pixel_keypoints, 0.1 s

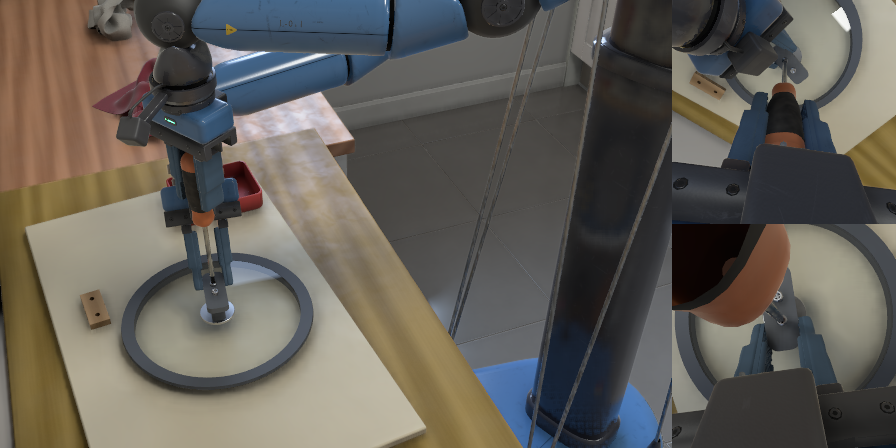R -158 69 1103, 15 99 6, -97 15 -17, 26. L -158 -38 997, 2 78 63, 78 38 -50, 29. Base. Camera 801, -1 -78 -62

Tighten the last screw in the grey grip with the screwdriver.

R361442500384577498369581502 L351313499377456502351439496 B500500500
